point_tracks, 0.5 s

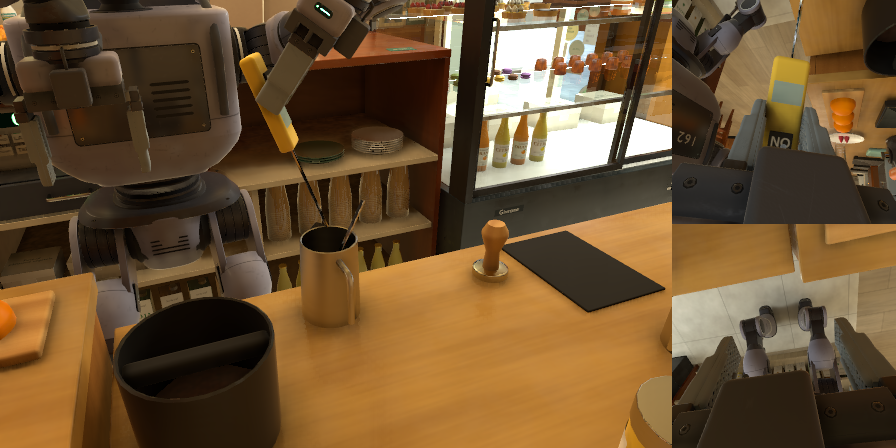R -279 -68 577, 3 89 46, -94 18 -30, 94. L -65 -144 547, -55 70 44, -11 47 -88, 35. Camera 1221, -3 -89 -46
0: (68.0, 57.9, 0.522)
1: (147.2, 158.1, 0.594)
2: (41.5, 172.3, 0.560)
10: (335.9, -5.8, 0.493)
11: (270.2, 98.9, 0.523)
12: (281.1, 87.3, 0.571)

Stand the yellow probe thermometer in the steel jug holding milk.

0: (67.9, 57.9, 0.522)
1: (147.2, 158.1, 0.594)
2: (41.5, 172.2, 0.560)
10: (351.2, 51.8, 0.518)
11: (288.3, 147.3, 0.550)
12: (295.7, 135.3, 0.590)
